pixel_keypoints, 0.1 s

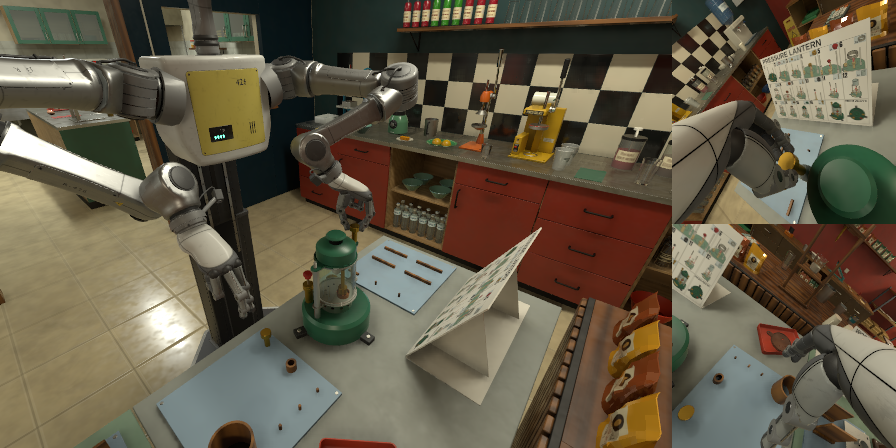R -214 140 633, 0 88 48, 75 32 -58, 104, tips 9 -10 133, 25 112 135, 6 113 135, -11 43 72. L 51 3 848, 0 87 49, -99 5 -9, 19, tips 15 -31 134, 26 -67 135, 7 -66 135, -11 -46 60. Base. Camera 700, 0 -88 -48

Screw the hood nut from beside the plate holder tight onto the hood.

R382527500t500500500i500501500m500500499r500500500 L519438501514500504522501499t497484495i499507498m499510495r500500500 B500500500
